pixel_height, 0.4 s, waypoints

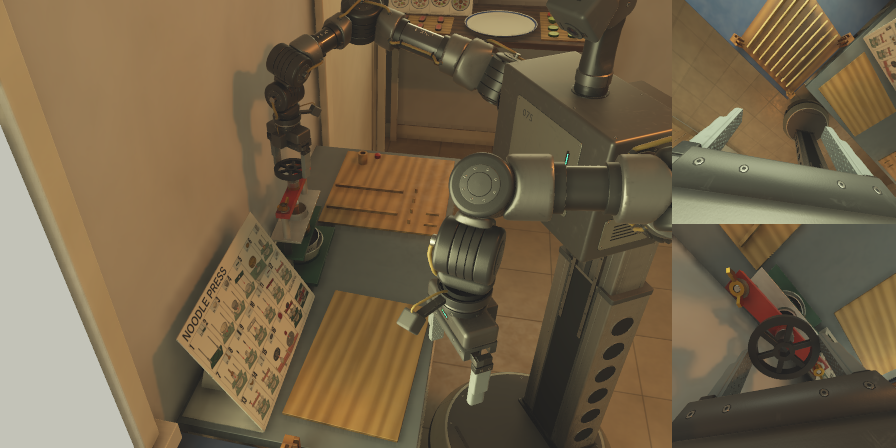R -146 865 1359, 0 100 0, 76 0 -64, 91. L 143 697 570, 0 100 0, -31 0 95, 110. Base. Camera 1168, -2 61 79, 100 4 0

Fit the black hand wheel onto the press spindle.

R291167300501500500490 L454361471 B500500500
